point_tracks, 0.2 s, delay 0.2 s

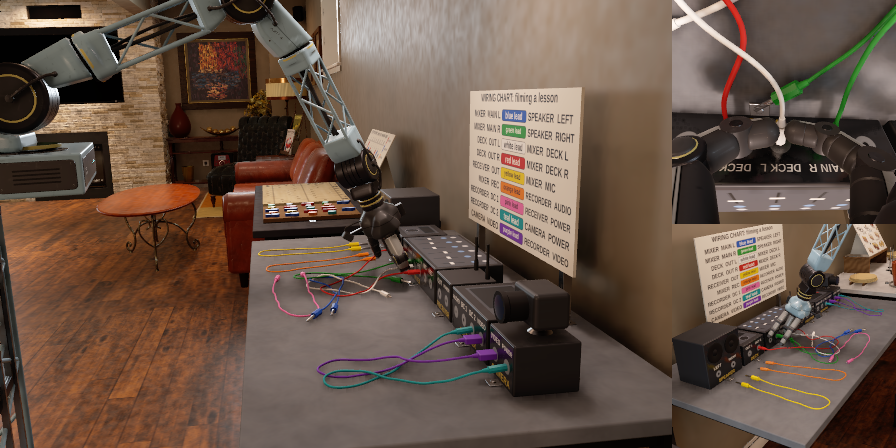R 165 106 1572, 42 86 29, -17 -24 96, 3, tips 0 -16 159, 30 124 157, 0 10 162, -30 126 155. Camera 469, -3 -98 -20
0: (381.6, 224.3, 1.538)
1: (401.7, 266.6, 1.561)
2: (399.2, 263.7, 1.584)
3: (0.000, -0.016, 0.159)
4: (0.030, 0.124, 0.157)
5: (0.000, 0.010, 0.162)
6: (-0.030, 0.126, 0.155)

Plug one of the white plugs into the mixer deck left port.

0: (379.8, 224.7, 1.537)
1: (400.3, 267.1, 1.560)
2: (397.3, 263.7, 1.586)
3: (0.000, -0.019, 0.159)
4: (0.030, 0.126, 0.156)
5: (0.000, 0.013, 0.162)
6: (-0.030, 0.126, 0.156)
